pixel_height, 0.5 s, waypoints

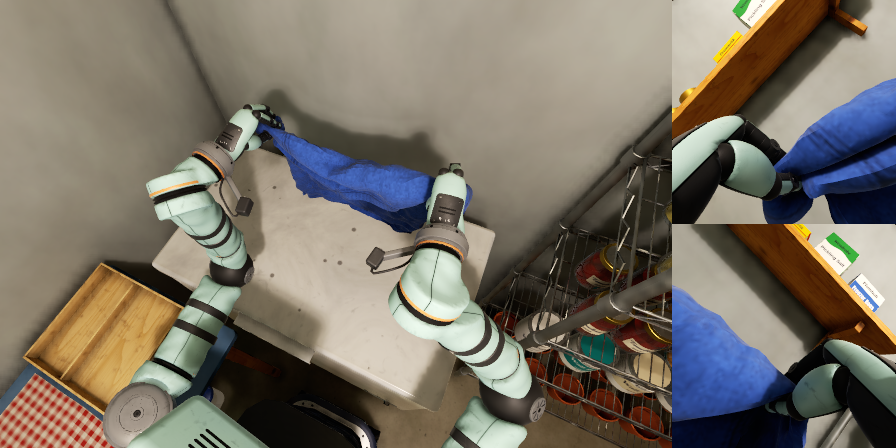R 131 444 307, 27 63 72, 23 -77 59, 0, tips 13 32 106, 17 41 105, 7 41 106. L -146 445 440, 41 64 66, -34 77 -54, 0, tips 11 -30 105, 18 -41 105, 4 -42 106. Base. Camera 966, -7 88 48, 100 8 0

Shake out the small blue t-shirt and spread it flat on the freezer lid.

R468120608499500500500t503524490i499487494m498491495 L272068608499500500501t504475490i498515493m500508496 B500500500
